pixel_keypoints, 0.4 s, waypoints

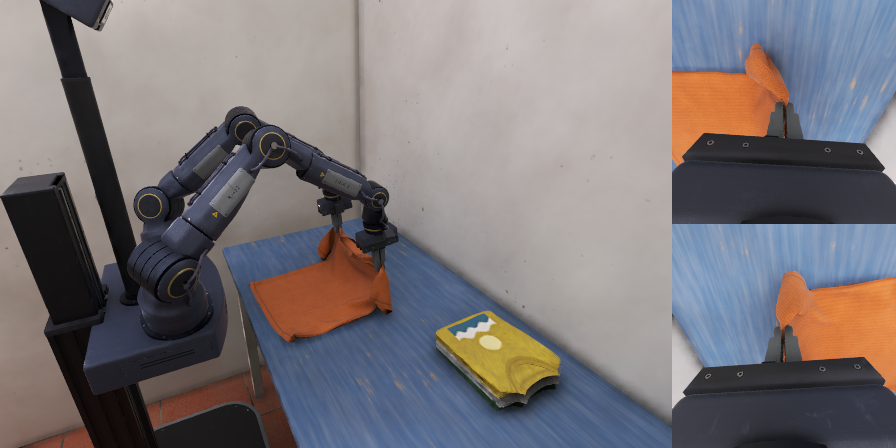R 126 122 1138, 13 88 45, -91 29 -31, 3. L 7 16 1384, 12 89 45, 91 -28 31, 2. Base. Camera 731, -4 -91 -42

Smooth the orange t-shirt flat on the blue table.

R554525535560574533556577536 L511475528517518527514519529
